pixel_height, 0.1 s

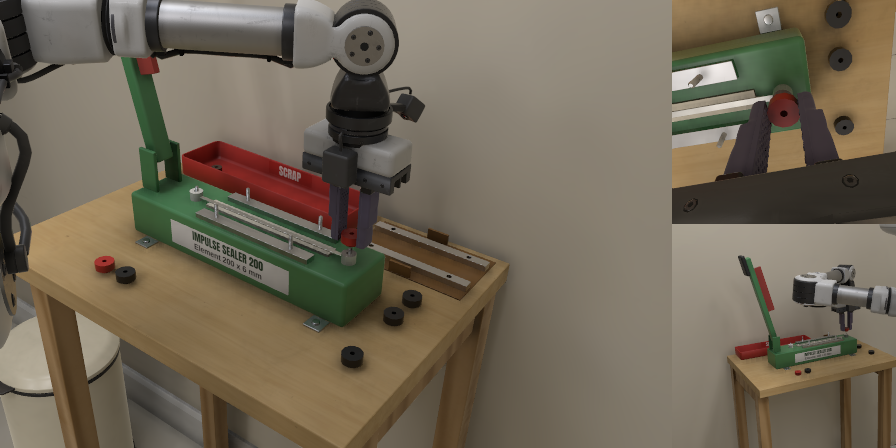R 37 384 661, 1 100 0, 84 0 -54, 23. Base. Camera 487, 2 49 87, 100 -5 0

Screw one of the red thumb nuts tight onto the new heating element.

R351235097500500501477 B500500500
